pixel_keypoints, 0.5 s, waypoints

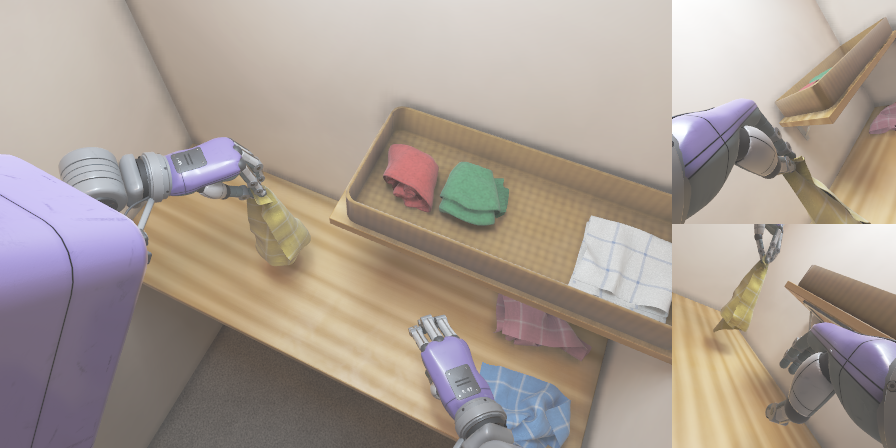R 136 198 769, -11 1 99, -30 -95 -2, 52, tips 14 13 124, 21 80 126, 4 80 125, -13 80 122. L -120 -52 745, 47 24 85, -77 59 25, 0, tips 15 -40 125, 22 -50 126, 4 -48 126, -13 -47 122. Base. Camera 1748, -5 -49 -87

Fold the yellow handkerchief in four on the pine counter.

R613724500594725500580656500t500500500i500500500m500499500r500500500 L363405501418460493428440495t502479492i498512495m501507497r500499499 B500500500
